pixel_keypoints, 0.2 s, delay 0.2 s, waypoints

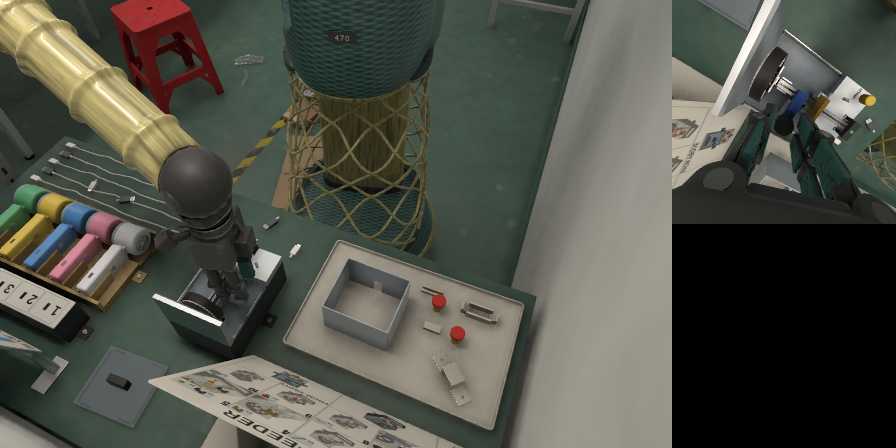R -162 89 787, 4 61 79, 14 -79 60, 30. Base. Camera 815, -4 -61 -79

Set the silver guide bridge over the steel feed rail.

R380516500394601500402562500 B500500500
